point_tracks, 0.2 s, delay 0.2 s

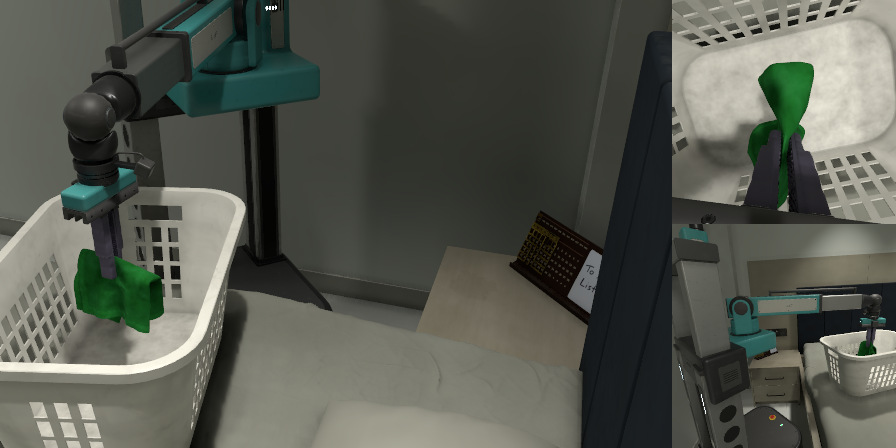R -378 75 1232, -1 89 46, -39 42 -82, 9. Camera 1457, 1 -89 -46
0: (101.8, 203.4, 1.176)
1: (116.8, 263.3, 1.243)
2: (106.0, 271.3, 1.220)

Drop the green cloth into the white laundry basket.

0: (105.1, 224.7, 1.195)
1: (118.8, 283.3, 1.260)
2: (109.9, 290.3, 1.240)
